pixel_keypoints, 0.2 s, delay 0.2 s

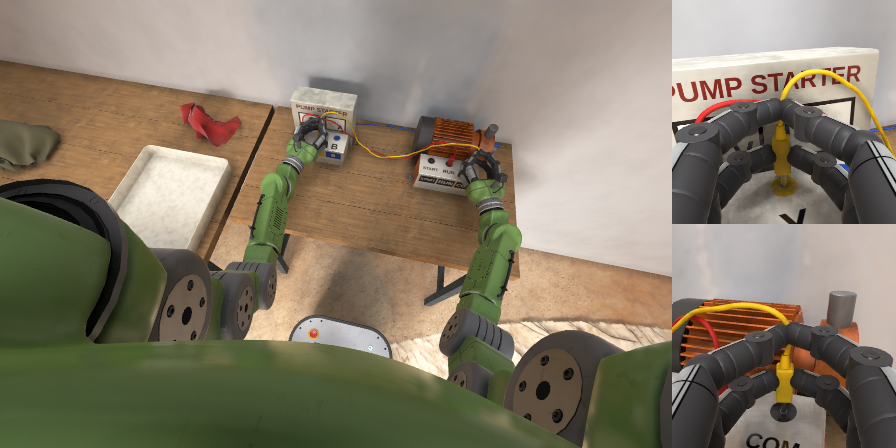R 406 -192 789, -2 -91 42, 100 -4 -3, 0, tips 18 -2 146, 18 8 147, -18 11 145, -18 -11 145. L -52 -308 853, 45 -83 34, 89 44 -12, 0, tips 18 2 146, 18 -7 146, -18 -12 145, -18 10 145. Base. Camera 761, 0 -42 -91

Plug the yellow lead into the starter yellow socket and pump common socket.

R646456513632404512639403512t501533476i500455463m500458470r500541470 L464399511486359511480355511t500467475i500545465m500543469r500458469
